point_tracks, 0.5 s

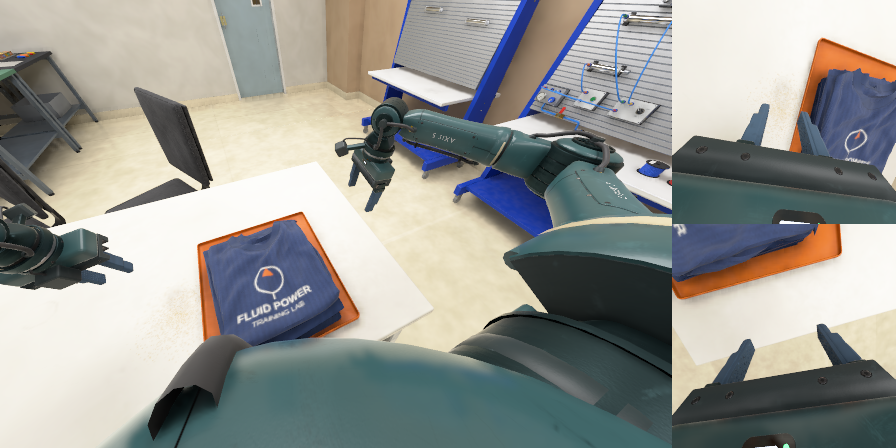R 66 -80 600, -20 63 75, -40 -75 52, 88. L -446 97 447, -1 43 90, 89 -41 21, 41. Base. Camera 580, 0 -69 -72
0: (374.3, 154.8, 0.510)
1: (369.4, 207.6, 0.572)
2: (350.8, 180.2, 0.629)
10: (40.3, 252.9, 0.338)
11: (127.6, 264.7, 0.453)
12: (94.2, 278.6, 0.440)
base: (0.000, 0.000, 0.000)

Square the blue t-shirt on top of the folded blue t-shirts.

done
